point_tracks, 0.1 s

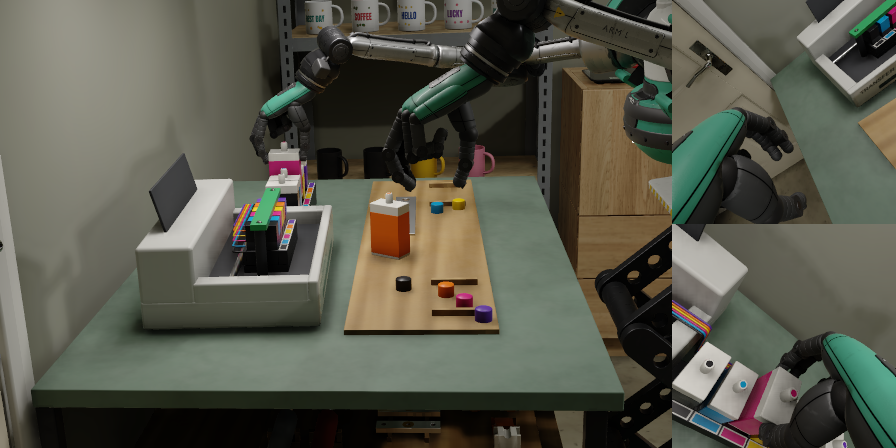R -97 -128 1765, 5 95 31, -100 3 7, 50, tips 15 12 124, 24 77 125, 6 77 125, -10 43 56, -22 42 51. L 116 -55 1125, 5 96 29, 99 -2 -10, 43, tips 15 -18 125, 24 -76 125, 6 -76 125, -10 -40 66, -21 -39 59. Base. Camera 528, -4 -96 -29
0: (277.7, 89.2, 1.729)
1: (301.3, 153.1, 1.763)
2: (263.4, 154.5, 1.768)
3: (0.015, 0.012, 0.124)
4: (0.024, 0.077, 0.125)
5: (0.006, 0.077, 0.125)
6: (-0.010, 0.043, 0.056)
7: (-0.022, 0.042, 0.051)
10: (431.4, 73.7, 1.090)
11: (460.2, 175.3, 1.122)
12: (406.5, 176.5, 1.128)
13: (0.015, -0.018, 0.125)
14: (0.024, -0.076, 0.125)
15: (0.006, -0.076, 0.125)
16: (-0.010, -0.040, 0.066)
17: (-0.021, -0.039, 0.059)
base: (0.000, 0.000, 0.000)

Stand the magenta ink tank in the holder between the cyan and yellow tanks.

0: (278.2, 90.7, 1.729)
1: (297.7, 154.7, 1.764)
2: (267.6, 155.8, 1.768)
3: (0.016, 0.037, 0.120)
4: (0.023, 0.065, 0.124)
5: (0.006, 0.065, 0.122)
6: (-0.010, 0.043, 0.055)
10: (431.6, 73.2, 1.089)
11: (460.2, 174.9, 1.121)
12: (406.7, 176.1, 1.127)
14: (0.023, -0.075, 0.125)
